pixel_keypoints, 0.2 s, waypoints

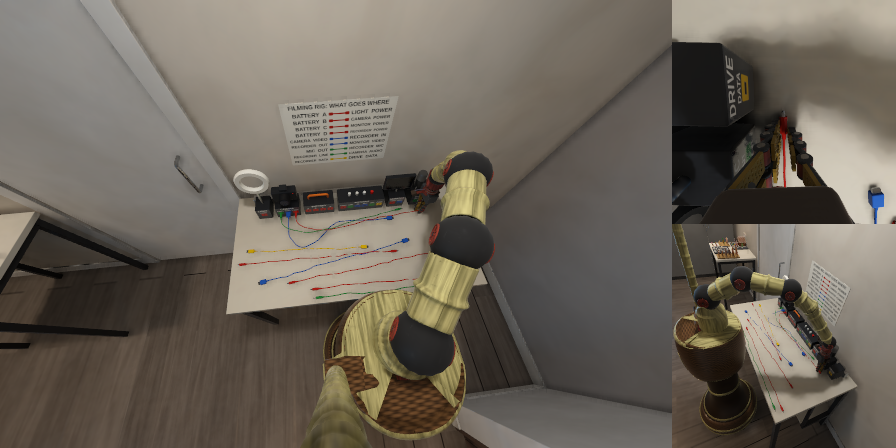R 454 -80 1219, 2 47 88, 17 87 -47, 10. Base. Head -6 61. Camera 1052, 0 -48 -88

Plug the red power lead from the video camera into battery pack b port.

R589457495582474492583477499 B500500500
